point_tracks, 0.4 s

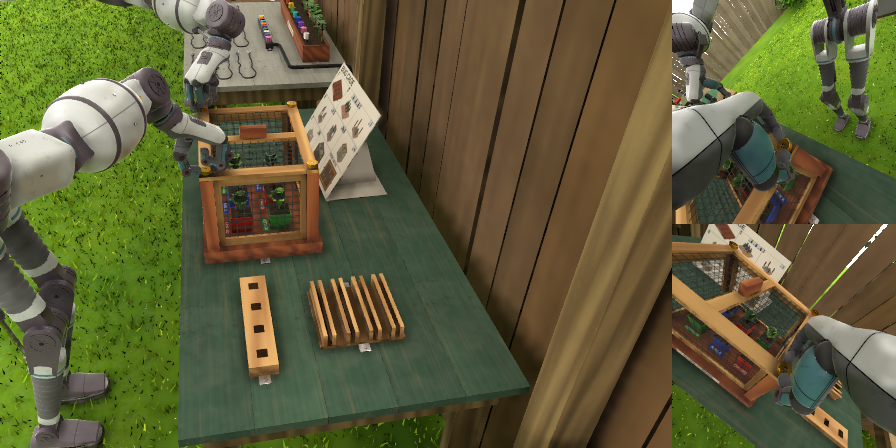R -298 -114 1337, -5 81 59, 92 -18 34, 10, tips 24 37 132, 26 78 135, 9 56 79. L -368 -319 1617, -2 82 57, 38 -52 76, 9, tips 25 -36 133, 26 -77 135, 9 -55 79. Base. Camera 939, 3 -82 -58
0: (201.5, 126.4, 1.267)
1: (199.3, 174.5, 1.332)
2: (212.2, 172.5, 1.342)
3: (0.024, 0.037, 0.132)
4: (0.026, 0.078, 0.135)
5: (0.009, 0.056, 0.079)
10: (198.3, 67.0, 1.548)
11: (206.1, 106.9, 1.628)
12: (200.3, 110.8, 1.606)
13: (0.025, -0.036, 0.133)
14: (0.026, -0.077, 0.135)
15: (0.009, -0.055, 0.079)
base: (0.000, 0.000, 0.000)

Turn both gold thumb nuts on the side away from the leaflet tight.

0: (199.9, 127.6, 1.267)
1: (200.5, 174.2, 1.338)
2: (208.8, 175.4, 1.335)
3: (0.024, 0.039, 0.132)
4: (0.027, 0.075, 0.134)
10: (197.8, 67.8, 1.547)
11: (205.8, 108.8, 1.621)
12: (199.1, 110.3, 1.611)
13: (0.025, -0.039, 0.132)
14: (0.027, -0.074, 0.135)
